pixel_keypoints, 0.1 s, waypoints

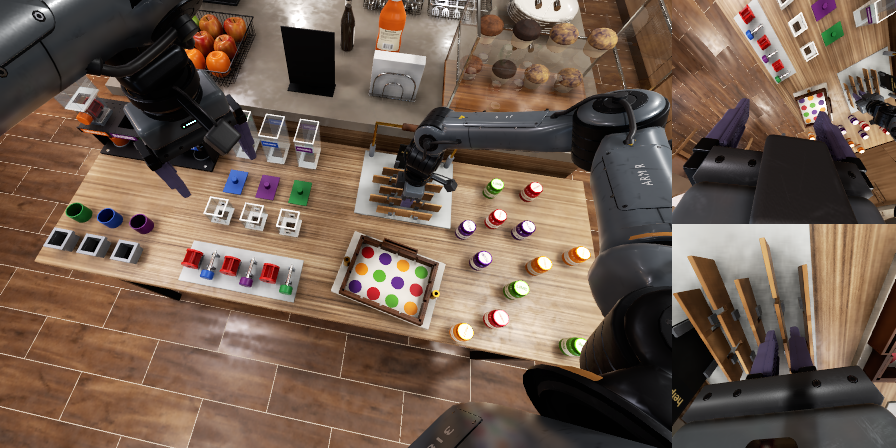R 207 -72 902, 0 41 91, -19 90 -40, 19. L -170 -81 431, 0 40 91, 80 -55 24, 94. Base. Camera 1605, 0 -40 -91

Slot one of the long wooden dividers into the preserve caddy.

R578432511569455510567473510 L338314501 B500500500
